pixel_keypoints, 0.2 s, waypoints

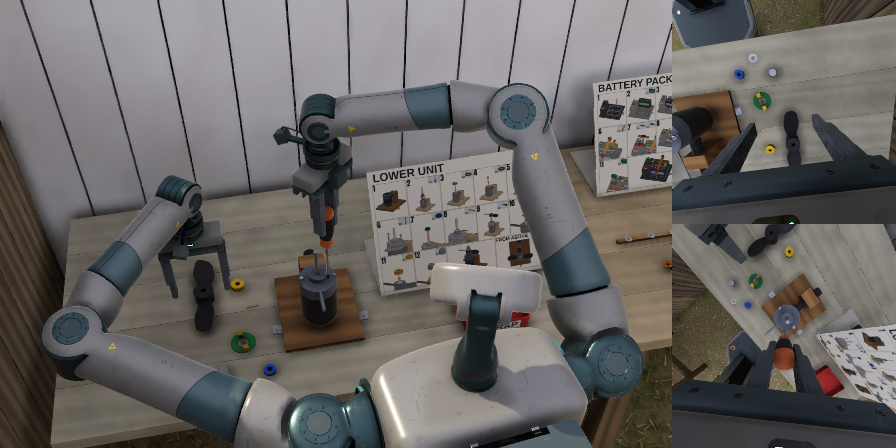R -21 0 1573, 3 72 70, 58 -58 57, 29. L -287 133 1674, 3 71 70, -98 15 -10, 99. Camera 2287, -3 -71 -70

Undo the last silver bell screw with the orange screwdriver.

R489424507487493515496489500 L356534500
